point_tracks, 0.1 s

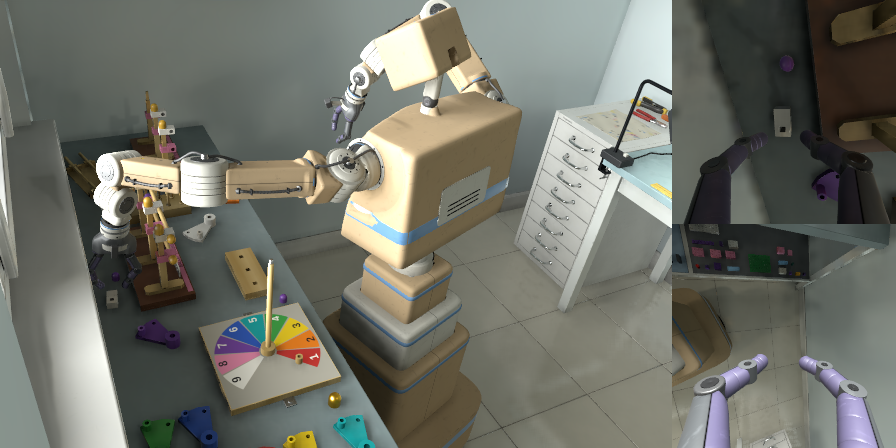R 4 -277 1879, -33 57 75, -27 -82 51, 35, tips 0 -27 146, 0 25 146. L -516 138 1430, -22 81 54, 93 1 36, 36, tips 0 27 146, 0 -26 146. Base. Camera 1051, 9 -81 -58
0: (350.0, 103.5, 1.789)
1: (338.7, 138.7, 1.864)
2: (333.8, 125.2, 1.893)
3: (0.000, -0.027, 0.146)
4: (0.000, 0.025, 0.146)
10: (113.4, 241.2, 1.365)
11: (124.7, 282.3, 1.440)
12: (98.8, 282.8, 1.419)
13: (0.000, 0.027, 0.146)
14: (0.000, -0.026, 0.146)
base: (0.000, 0.000, 0.000)

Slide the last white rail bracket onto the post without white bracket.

0: (349.9, 103.5, 1.788)
1: (338.7, 138.7, 1.864)
2: (333.8, 125.2, 1.892)
4: (0.000, 0.026, 0.146)
10: (113.3, 242.6, 1.367)
11: (124.5, 283.6, 1.442)
12: (98.9, 284.1, 1.422)
14: (0.000, -0.026, 0.147)
